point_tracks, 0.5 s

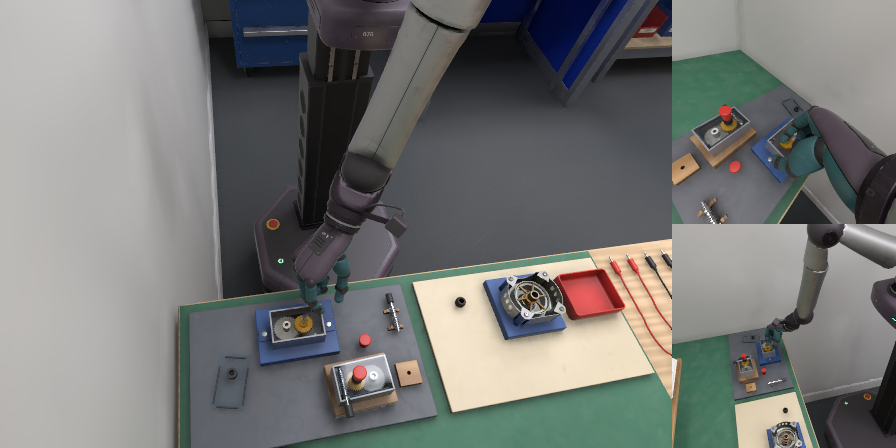R -11 130 737, 13 77 63, -81 44 -38, 10, tips 15 29 125, 15 65 125, 7 43 74, -10 40 66, -21 39 60. Camera 803, 9 -54 -83
0: (317.2, 248.4, 0.662)
1: (335.8, 296.4, 0.742)
2: (320.9, 305.7, 0.731)
3: (0.015, 0.029, 0.125)
4: (0.015, 0.065, 0.125)
5: (0.007, 0.043, 0.074)
6: (-0.010, 0.040, 0.066)
7: (-0.021, 0.039, 0.060)

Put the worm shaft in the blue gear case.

0: (390.2, 232.6, 0.742)
1: (394.7, 286.7, 0.807)
2: (379.0, 289.5, 0.801)
3: (0.015, 0.029, 0.124)
5: (0.006, 0.044, 0.074)
